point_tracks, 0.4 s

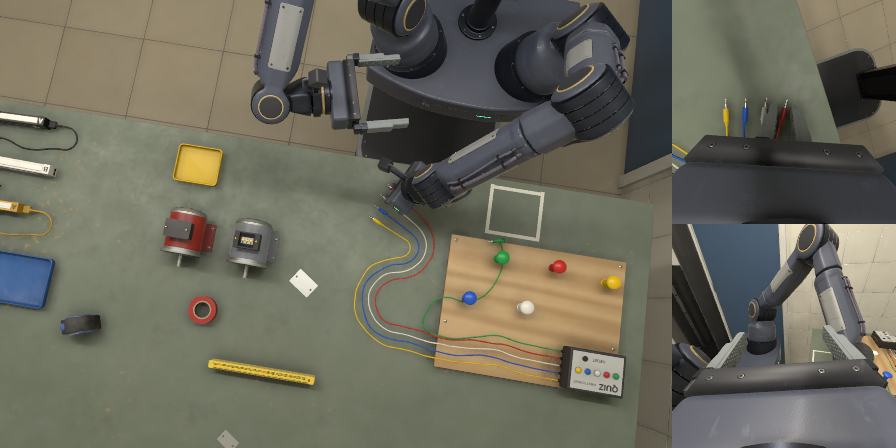R 108 -235 949, 99 -9 7, 10 98 -19, 110. L 136 -81 1244, -24 -4 97, 58 -81 12, 18. Base. Camera 2056, -1 -15 -99
0: (328.6, 95.0, 0.940)
1: (391.6, 56.5, 0.961)
2: (400.7, 124.8, 0.936)
10: (413.4, 186.7, 1.128)
11: (398.2, 181.7, 1.246)
12: (388.8, 194.8, 1.242)
base: (0.000, 0.000, 0.000)

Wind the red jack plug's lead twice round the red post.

0: (328.7, 94.9, 0.940)
1: (391.6, 56.5, 0.961)
2: (400.7, 124.7, 0.936)
10: (413.5, 186.8, 1.126)
11: (396.1, 184.8, 1.244)
12: (391.1, 191.8, 1.241)
